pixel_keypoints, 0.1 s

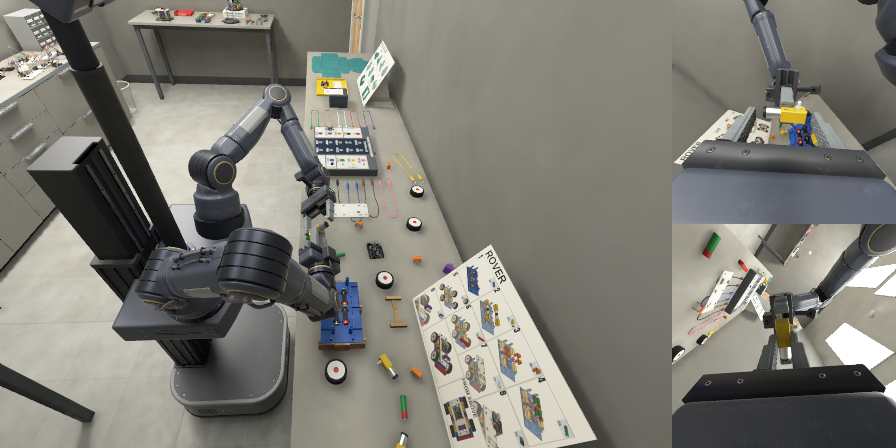R -50 27 872, -9 -73 68, -67 -46 -58, 18. L -50 2 892, 6 71 -70, -74 51 45, 80. Base. Camera 853, 4 -70 -71

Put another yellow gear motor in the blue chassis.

R485576468485527473480522485 L481450507 B500500500
